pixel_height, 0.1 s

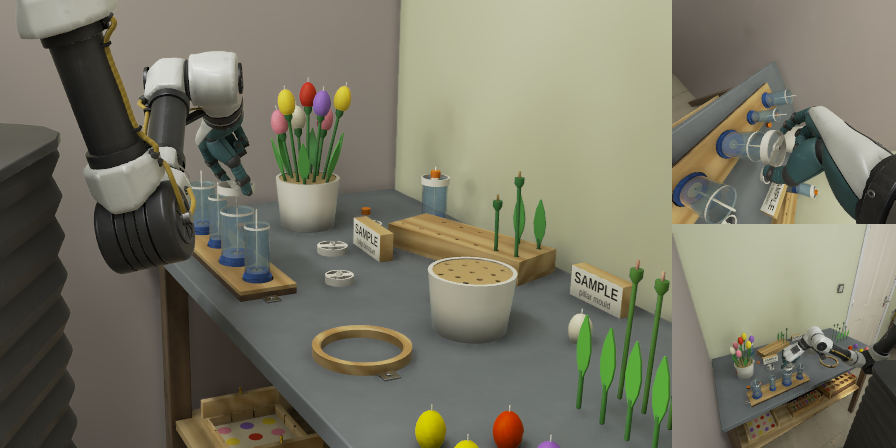R -150 372 1486, 42 87 26, -54 0 84, 34, tips 22 10 125, 22 80 126, 6 37 68, -10 34 64, -20 35 58. Base. Camera 523, 0 29 96, 100 -1 0

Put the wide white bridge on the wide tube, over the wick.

R237182146500499499485t500505500i500495499m500499501r500500500l501500500 B500500500
